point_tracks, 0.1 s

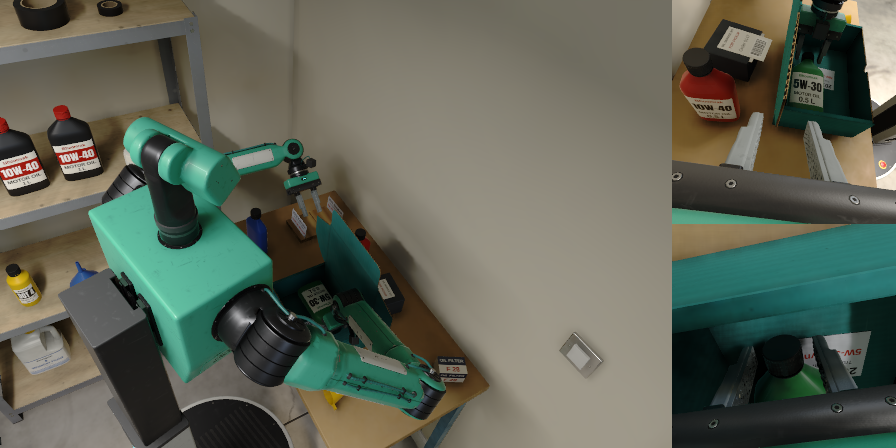R 0 334 1586, -18 53 83, -87 31 -38, 54. L -79 -43 1633, 33 95 2, -86 31 -40, 40. Base. Camera 1406, 8 -69 -72
0: (342.1, 313.1, 1.486)
1: (344.9, 322.6, 1.600)
2: (324.8, 331.8, 1.571)
10: (299.2, 175.5, 1.631)
11: (302.9, 212.6, 1.621)
12: (319.1, 207.2, 1.645)
base: (0.000, 0.000, 0.000)

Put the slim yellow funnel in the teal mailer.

0: (342.6, 309.5, 1.472)
1: (345.4, 319.3, 1.586)
2: (325.1, 328.5, 1.558)
10: (299.3, 175.5, 1.631)
11: (303.0, 212.6, 1.621)
12: (319.1, 207.2, 1.645)
